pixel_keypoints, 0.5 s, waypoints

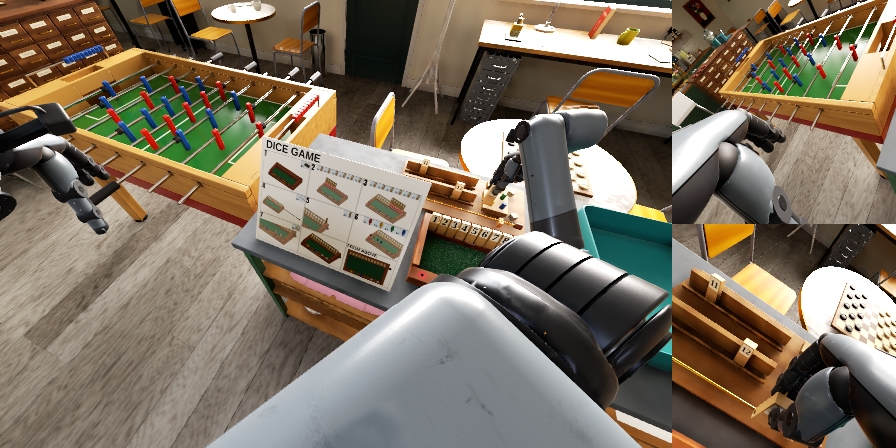R 446 -100 672, -20 74 64, 39 -54 75, 9, tips 16 33 123, 24 58 125, 6 59 124, -14 43 56. L -363 -39 363, 0 59 81, 56 67 -49, 96, tips 17 13 122, 29 -106 123, 6 -107 125, -18 -107 121. Base. Head -34 54. Camera 625, 0 -59 -81

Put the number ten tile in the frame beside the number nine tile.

R754449380710509401707503393t502516495i499489496m500494497r500500500 L172351499263499499257427499 B500500500
